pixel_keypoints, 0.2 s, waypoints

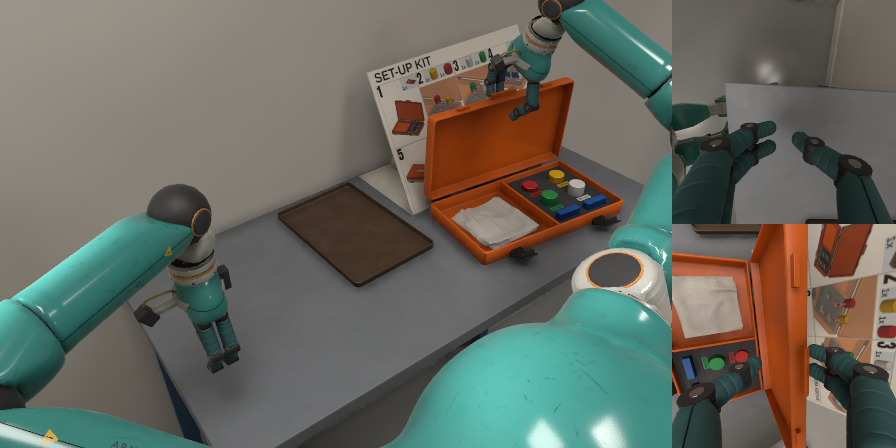R 326 -236 1161, -14 51 85, -42 -80 42, 49, tips 0 -33 145, 12 33 147, -12 33 147. L -169 176 841, 5 80 60, -56 -48 67, 16, tips 0 17 145, 12 -16 147, -12 -16 146. Base. Camera 744, -5 -80 -60

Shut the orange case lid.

R707257476691349476669306479t500496500i500504500m500503500 L362593500372674502385701498t500500500m500500500 B500500500
